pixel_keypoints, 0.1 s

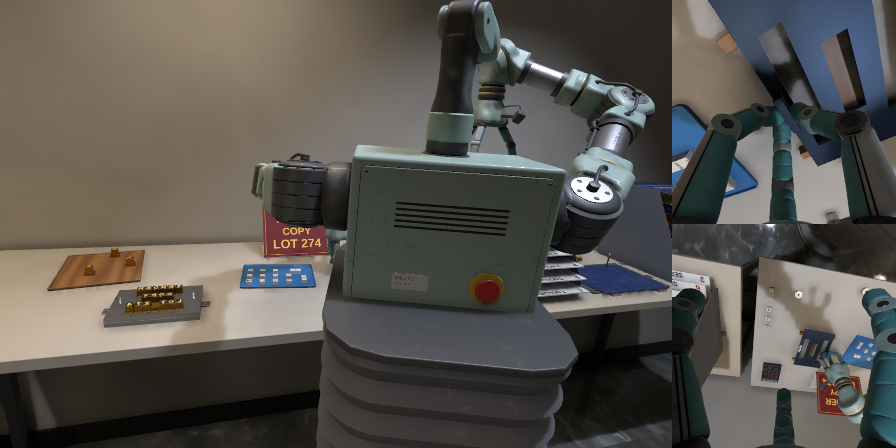R 359 -152 956, -6 96 29, -99 -8 6, 142, tips 0 -82 147, 71 41 147, -71 41 147. L 14 128 1266, 1 95 30, 96 -10 25, 2, tips 0 14 146, 6 -4 144, -3 -4 145. Base. Camera 519, 6 -96 -29

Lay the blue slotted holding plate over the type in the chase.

R650333500675411500609404500 L503499497510549499496552494t500473483i471517474m529519471 B500500500
